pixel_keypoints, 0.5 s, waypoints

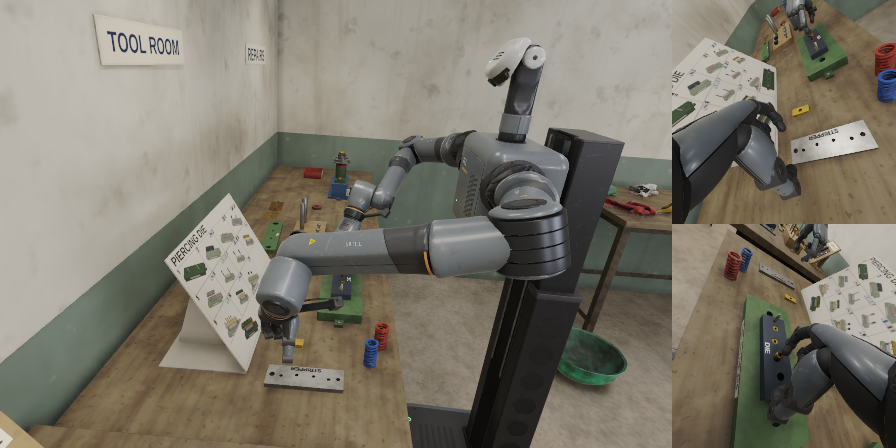R 30 120 1193, -4 91 40, -54 32 -78, 34, tips 17 12 111, 27 81 113, 6 44 75, -13 40 67. L -103 243 774, -5 93 35, 28 35 -89, 35, tips 17 -12 112, 27 -82 113, 6 -44 75, -13 -40 67. Base. Camera 633, 6 -92 -38

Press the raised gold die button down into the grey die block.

R511512506513558508503571503t500500501i500500500m500501499r500500500 L447603500449696497445667503t500501501i500500500m500500500r500500500 B500500500
